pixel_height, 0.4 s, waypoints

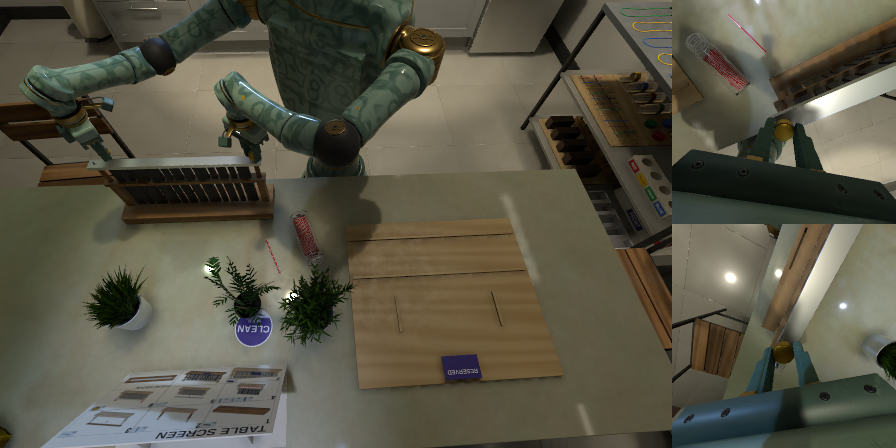R -617 730 612, 0 100 -1, 65 -1 -76, 26. L -217 746 627, 0 100 -1, -82 0 57, 26. Base. Camera 1013, 2 88 48, 100 -2 0

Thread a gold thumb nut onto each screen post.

R101151283500411502474 L252154264500500500474 B500500500
